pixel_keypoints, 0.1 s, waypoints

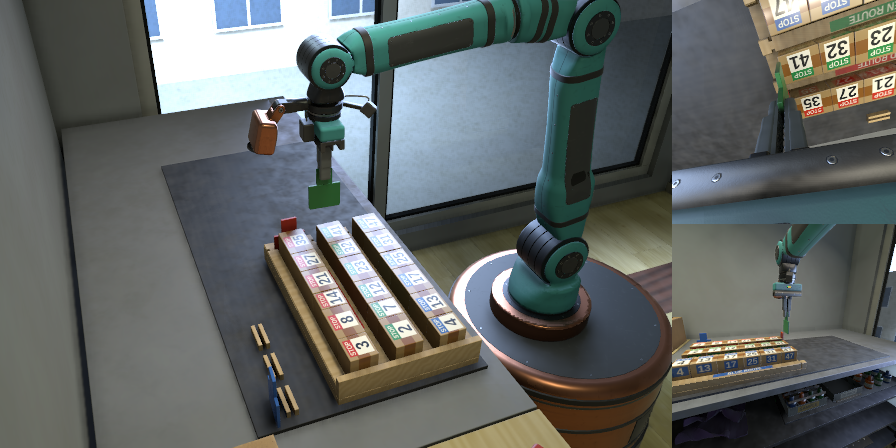R -24 -103 1293, -1 83 56, 31 54 -79, 4. Camera 852, 0 -83 -56

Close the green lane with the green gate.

R490347515488426513492432517
